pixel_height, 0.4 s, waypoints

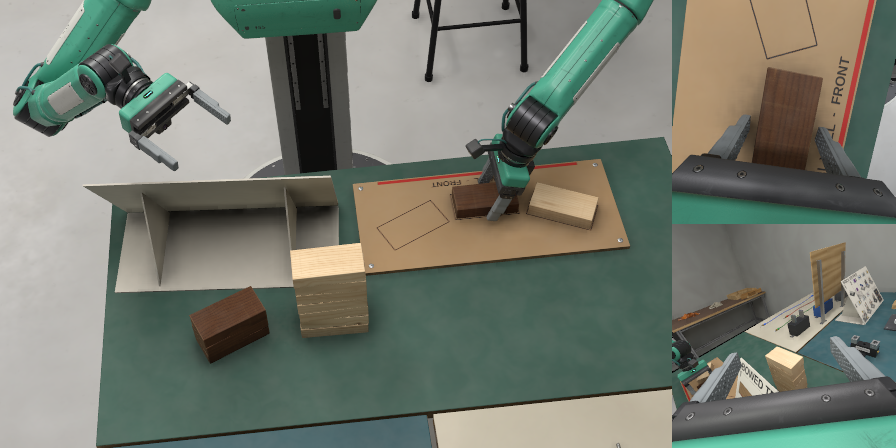R -281 1146 1076, 76 15 -63, -64 3 -77, 110. L 218 1487 1214, -30 95 -3, -10 0 100, 80. Base. Camera 1516, -4 79 61, 100 5 0

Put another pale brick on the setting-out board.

R196138370500500500500 L484184077500500500510 B500500500
